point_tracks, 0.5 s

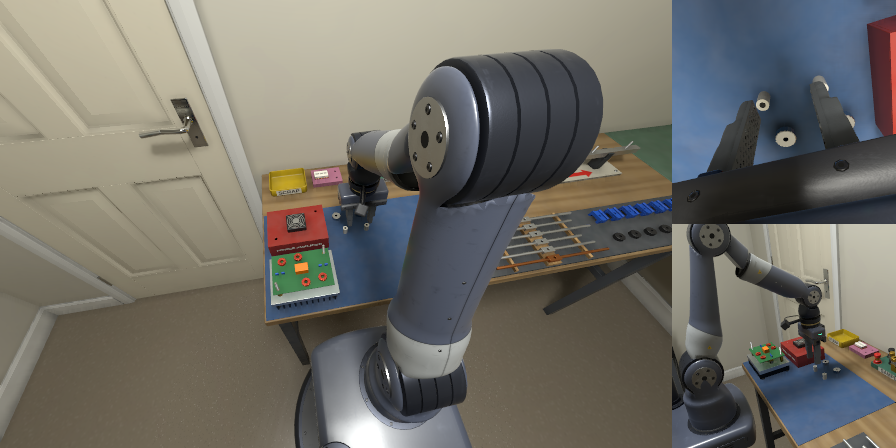R 63 -12 694, 1 60 80, -98 14 -10, 44. Base. Camera 624, 0 -60 -80
0: (362.2, 186.2, 0.599)
1: (370.4, 216.7, 0.698)
2: (347.0, 220.1, 0.691)
base: (0.000, 0.000, 0.000)

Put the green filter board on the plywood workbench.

0: (324.6, 199.4, 0.512)
1: (339.9, 232.3, 0.611)
2: (312.8, 236.3, 0.604)
